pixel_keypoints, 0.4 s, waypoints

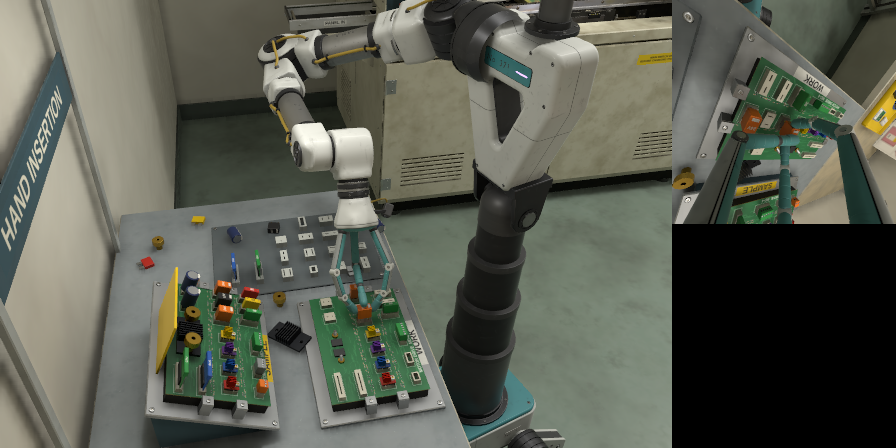R 50 152 1163, 8 99 10, 13 9 -99, 26, tips 0 19 187, 18 9 200, -16 11 200. Base. Camera 892, -1 -79 -61

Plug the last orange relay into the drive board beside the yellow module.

R520527501524619494527624507t500500500i488499497m512498497 B500500500
